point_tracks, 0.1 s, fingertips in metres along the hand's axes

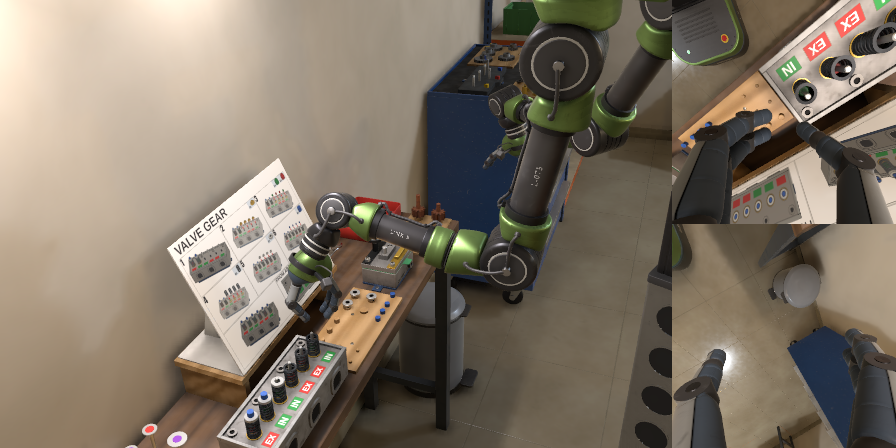R 506 -141 1995, -5 71 70, -69 -53 49, 126, tips 0 -75 146, 12 74 147, -12 74 147. L -43 185 1429, 8 87 49, -92 26 -30, 27, tips 0 22 145, 12 -21 147, -12 -21 147. Base. Camera 1867, -8 -86 -50
0: (517.2, 142.4, 1.910)
1: (528.2, 187.4, 1.959)
2: (487.7, 162.6, 2.031)
3 thumb: (0.000, -0.075, 0.146)
4 index: (0.012, 0.074, 0.147)
5 middle: (-0.012, 0.074, 0.147)
10: (308.7, 263.4, 1.369)
11: (304.2, 314.5, 1.422)
12: (324.8, 308.0, 1.435)
13 thumb: (0.000, 0.022, 0.145)
14 index: (0.012, -0.021, 0.147)
15 middle: (-0.012, -0.021, 0.147)
base: (0.000, 0.000, 0.000)

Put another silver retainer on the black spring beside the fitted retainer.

0: (517.3, 142.5, 1.911)
1: (528.3, 187.5, 1.960)
2: (487.8, 162.7, 2.031)
10: (326.3, 256.3, 1.435)
11: (321.7, 305.2, 1.488)
12: (341.0, 298.9, 1.502)
15 middle: (-0.012, -0.020, 0.147)
